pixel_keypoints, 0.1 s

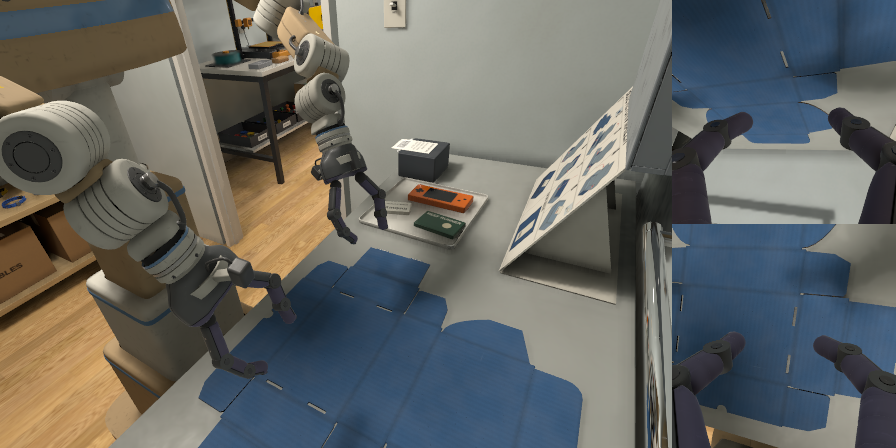R -81 145 487, 55 70 47, -41 71 -58, 54, tips 0 -39 146, 0 31 147. L 51 10 682, 33 94 7, 73 -30 62, 60, tips 0 44 146, 0 -33 146. Base. Camera 525, -8 -83 -54

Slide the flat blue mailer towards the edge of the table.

R367582500447640494421708506t500507499i500489497 L510413490549502493519523474t500499500i500492501
